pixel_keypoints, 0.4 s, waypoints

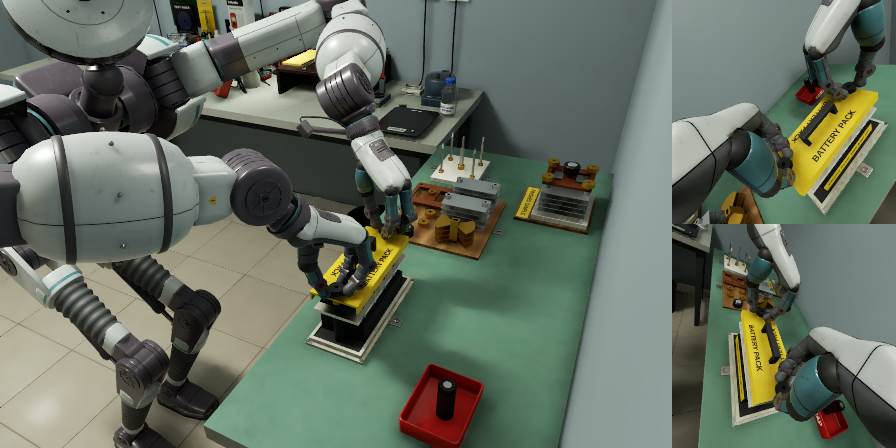R -1 98 837, 4 84 55, 91 -26 33, 16, tips 21 40 153, 34 76 154, 9 76 154. L 90 0 978, 7 83 55, -64 -39 66, 16, tips 23 -40 153, 34 -76 154, 8 -76 154. Base. Camera 674, -5 -84 -54

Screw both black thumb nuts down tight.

R495495501492589508505588493t501508498i499497499m500497499 L547413501546494497549503503t498492498i499504499m500502499 B500500500
